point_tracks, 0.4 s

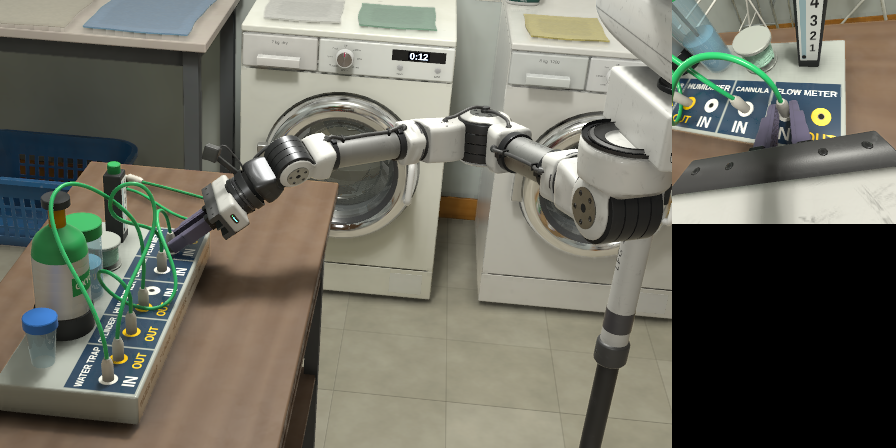R -257 26 1729, -82 57 10, -22 -46 86, 16. Base. Camera 1735, 5 -89 -46
0: (235.8, 197.1, 1.718)
1: (176.4, 244.6, 1.714)
2: (174.4, 234.1, 1.744)
base: (0.000, 0.000, 0.000)

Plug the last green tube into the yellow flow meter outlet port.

0: (235.8, 197.2, 1.717)
1: (176.9, 247.3, 1.706)
2: (174.0, 231.5, 1.752)
